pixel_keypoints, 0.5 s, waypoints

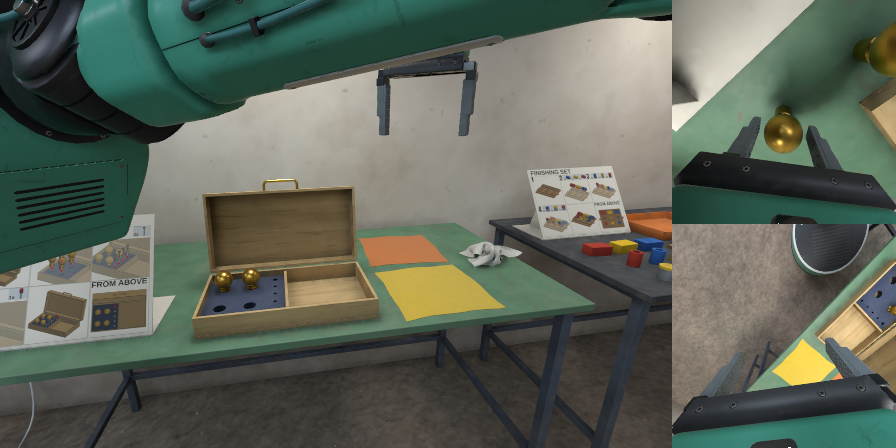R 130 -146 507, 2 95 30, -87 -14 48, 110. L -668 141 1034, 5 93 36, -77 -19 61, 63. Base. Camera 494, -2 -95 -30

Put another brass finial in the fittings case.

R589223500 L273513499280562497288571503 B500500500
